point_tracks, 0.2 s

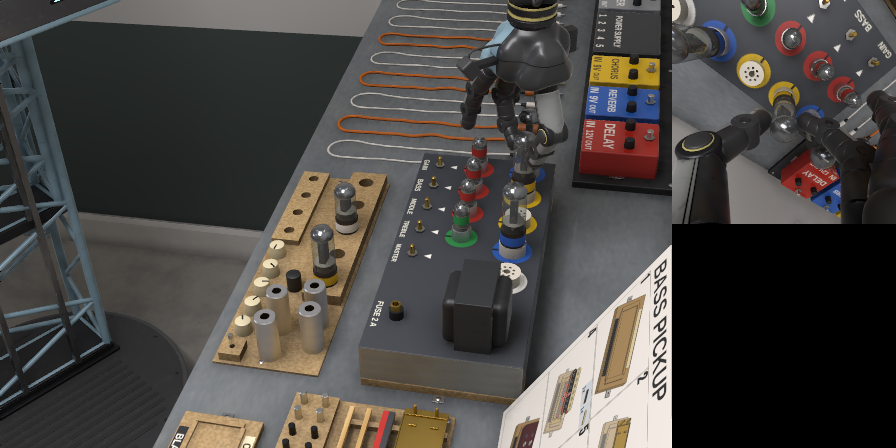R 248 -106 1346, 6 80 59, -40 -52 75, 27, tips 0 -26 176, 30 95 176, 0 25 178, -30 95 176. Camera 867, -7 -80 -59
0: (528.4, 60.4, 1.275)
1: (533.7, 150.7, 1.328)
2: (514.2, 133.9, 1.364)
3: (0.000, -0.026, 0.176)
4: (0.030, 0.095, 0.176)
5: (0.000, 0.025, 0.178)
6: (-0.030, 0.095, 0.176)

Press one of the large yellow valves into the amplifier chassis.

0: (528.6, 48.7, 1.266)
1: (533.5, 139.8, 1.321)
2: (514.6, 123.8, 1.355)
3: (0.000, -0.025, 0.175)
5: (0.000, 0.023, 0.177)
